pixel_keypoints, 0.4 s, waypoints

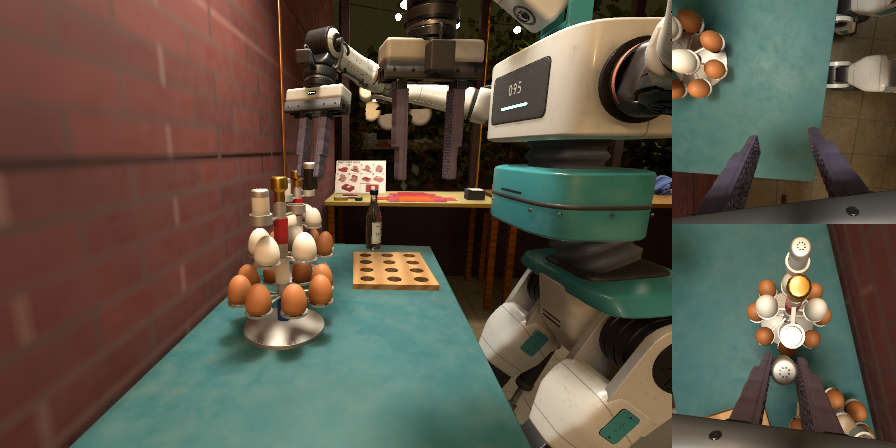R -52 -105 704, -10 99 -2, -89 -8 46, 28. L 125 -75 493, 1 98 20, 99 -3 10, 60. Base. Camera 339, -1 -98 -21

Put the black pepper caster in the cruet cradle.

R466340459468432459450431456 L591284500614419500560420500 B500500500
